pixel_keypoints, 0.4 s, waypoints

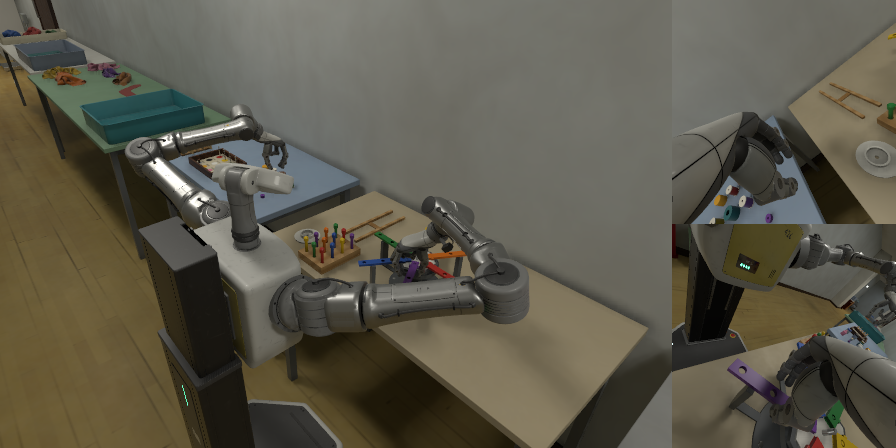R 218 144 1345, 1 84 54, -94 -17 29, 34, tips 14 25 134, 25 76 135, 7 76 135, -11 43 71. L -228 -222 1717, 1 85 52, -79 32 -52, 28, tips 15 -28 134, 26 -73 136, 7 -73 135, -11 -43 71. Base. Camera 952, -1 -85 -52

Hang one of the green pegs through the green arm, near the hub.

R566497512572549512554545511t500500500i500500500m500499500r500500501 L437367500433415498446408502t500500500i500500500m500501500r500500500 B500500500
